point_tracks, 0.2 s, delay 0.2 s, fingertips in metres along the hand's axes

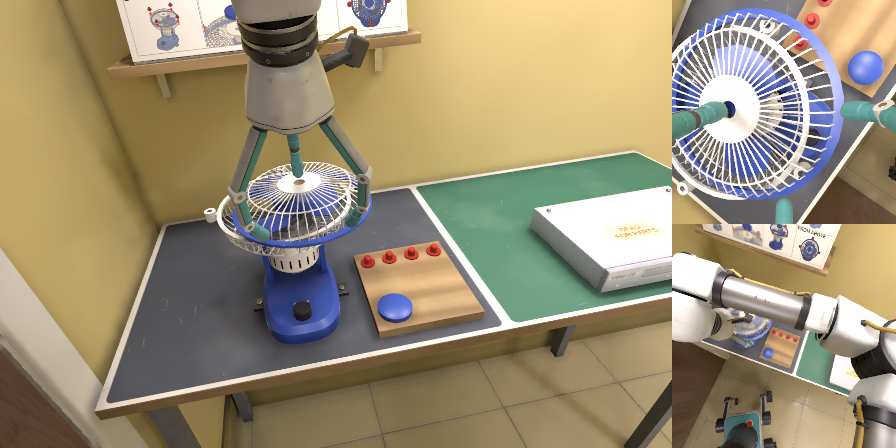R -40 -22 468, 2 58 81, 18 80 -58, 107, tips 0 -60 200, 52 30 200, -52 30 200. Base. Camera 454, -8 -82 -57
0: (292.0, 128.2, 0.370)
1: (296.5, 168.0, 0.504)
2: (310.2, 247.8, 0.431)
3 thumb: (0.000, -0.060, 0.200)
4 index: (0.052, 0.030, 0.200)
5 middle: (-0.052, 0.030, 0.200)
base: (0.000, 0.000, 0.000)

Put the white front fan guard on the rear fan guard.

0: (292.3, 134.6, 0.381)
1: (297.2, 176.8, 0.514)
2: (310.4, 253.5, 0.435)
